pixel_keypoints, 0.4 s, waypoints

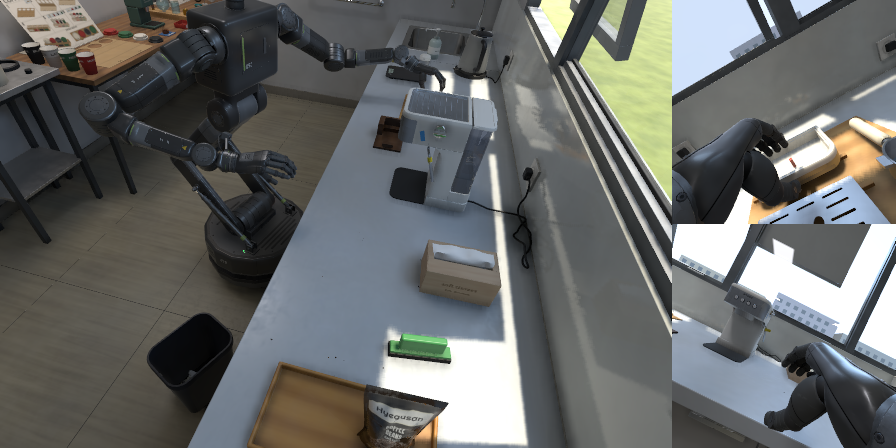R -158 -146 1114, 68 47 56, 73 -36 -58, 70, tips 15 4 125, 21 90 125, 4 89 125, -12 89 121, -27 90 109. L 444 -604 1697, 33 87 37, -88 14 45, 52, tips 15 -13 124, 21 -80 126, 4 -81 125, -12 -81 122, -28 -83 110. Base. Camera 1583, 7 -73 -68

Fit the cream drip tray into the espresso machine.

R414391500436436502458415498t500500500i500500500m500500500r500501500l500502500 L590272510591314508604309512t500493500i500509500m500509500r500508500l500506500
